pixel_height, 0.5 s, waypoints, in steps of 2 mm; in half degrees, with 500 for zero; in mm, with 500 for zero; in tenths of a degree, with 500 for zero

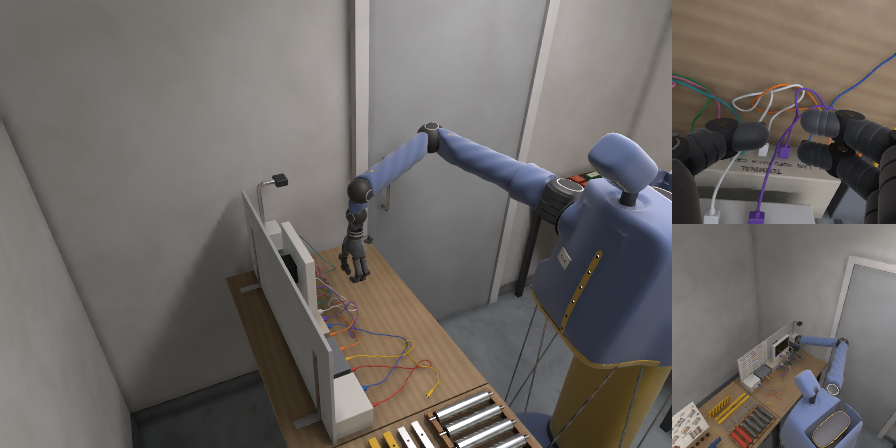R 25 1217 1436, -8 99 -14, 52 -8 -85, 25, tips 0 -24 159, 15 23 160, -15 23 160. Base. Camera 1389, -2 56 83, 100 3 0

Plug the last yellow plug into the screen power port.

R381313067503477498500t500500500i500501500m500500500 B500500499
